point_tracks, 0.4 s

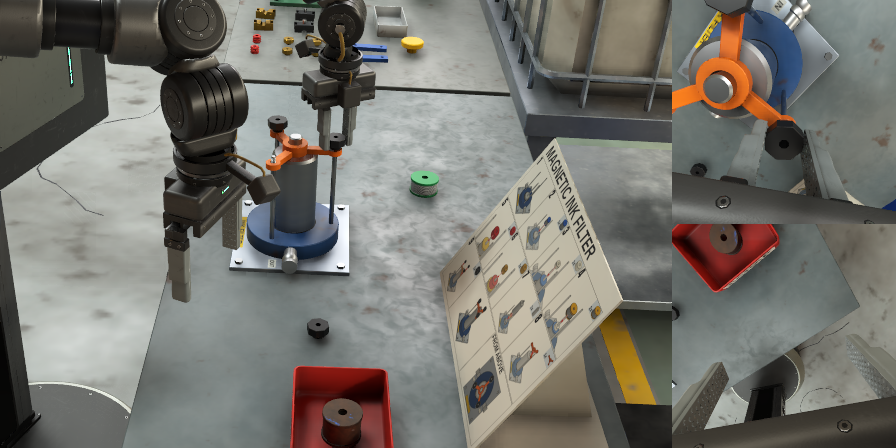R -151 46 1167, -5 85 53, -38 47 -79, 110. L 0 -139 1642, -5 85 53, 88 -22 43, 32. Base. Camera 947, 5 -85 -53
0: (204.7, 173.1, 1.104)
1: (232.1, 235.7, 1.219)
2: (178.4, 291.7, 1.116)
10: (338.6, 70.9, 1.578)
11: (348.5, 135.6, 1.653)
12: (320.9, 141.3, 1.630)
base: (0.000, 0.000, 0.000)

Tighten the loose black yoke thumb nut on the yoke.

0: (204.6, 172.9, 1.104)
1: (232.0, 235.6, 1.219)
2: (178.3, 291.6, 1.116)
10: (338.7, 71.0, 1.578)
11: (340.1, 140.2, 1.637)
12: (329.7, 136.9, 1.646)
